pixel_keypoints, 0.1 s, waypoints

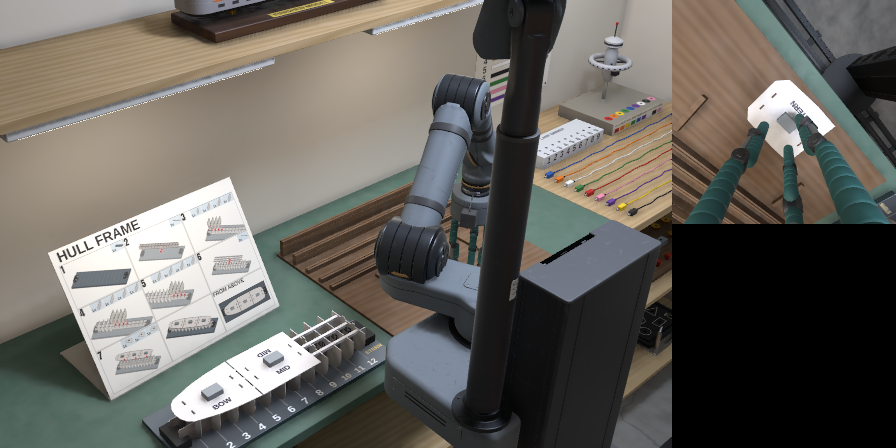R 295 96 1881, 0 85 53, 65 40 -64, 48. Base. Camera 1125, 1 -85 -53

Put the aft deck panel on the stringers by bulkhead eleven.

R635510507618567506641587506 B500499500
